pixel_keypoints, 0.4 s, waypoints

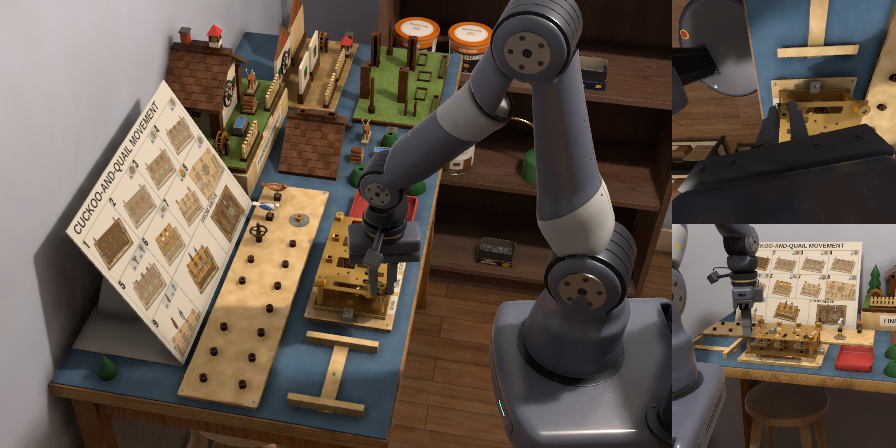R 75 102 1528, 0 75 66, -100 4 -4, 16. Camera 1160, 0 -76 -65

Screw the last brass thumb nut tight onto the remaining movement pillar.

R548510500550599494540584506
